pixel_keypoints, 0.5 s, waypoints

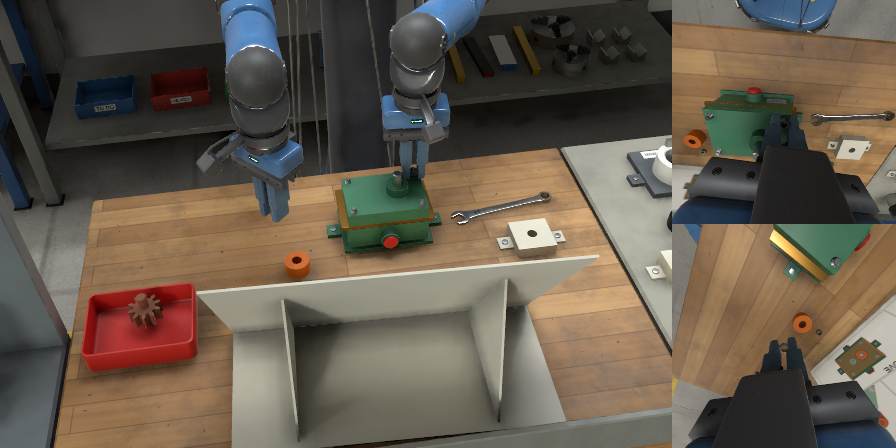R -90 -24 1079, 4 72 70, 78 42 -47, 12. L 121 -88 1157, 4 72 70, 100 -4 -2, 12. Base. Camera 839, -4 -72 -70

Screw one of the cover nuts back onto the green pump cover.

R429377500433471497443479503 L578321501589417499561413504 B500500500
